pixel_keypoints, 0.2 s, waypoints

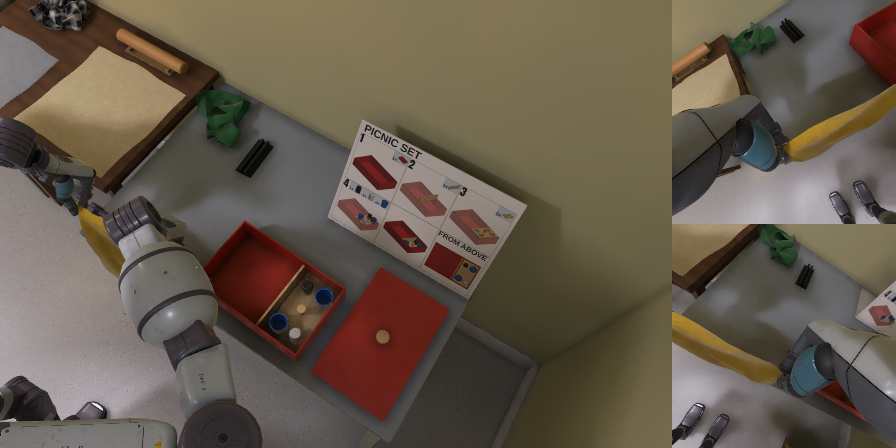R -403 83 1232, -31 68 66, 48 -49 73, 0, tips 20 48 153, 29 61 154, 7 58 152. L -618 -37 1291, -18 77 62, -49 47 -73, 0, tips 16 -53 152, 30 -60 154, 6 -65 156. Base. Camera 1287, 1 -45 -90

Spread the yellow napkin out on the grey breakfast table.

R347488544338544541343537540t505529488i499480491m500493496 L257407542259471539266465539t508473488i498519491m501511494 B500500500
